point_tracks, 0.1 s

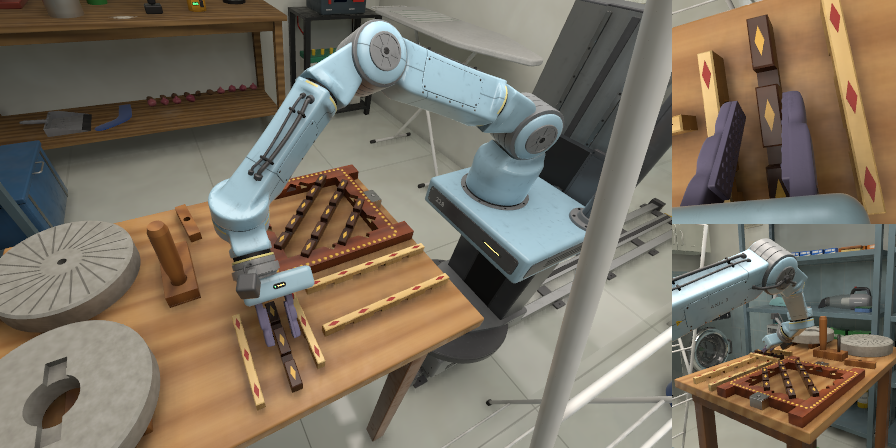R -93 165 485, 27 96 -6, -91 23 -33, 27. Base. Camera 492, 6 -73 -68
0: (251.7, 256.1, 0.492)
1: (287.4, 329.4, 0.493)
2: (256.0, 340.4, 0.477)
base: (0.000, 0.000, 0.000)

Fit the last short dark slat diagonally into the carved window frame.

0: (253.1, 260.7, 0.500)
1: (288.3, 332.9, 0.501)
2: (257.5, 343.8, 0.485)
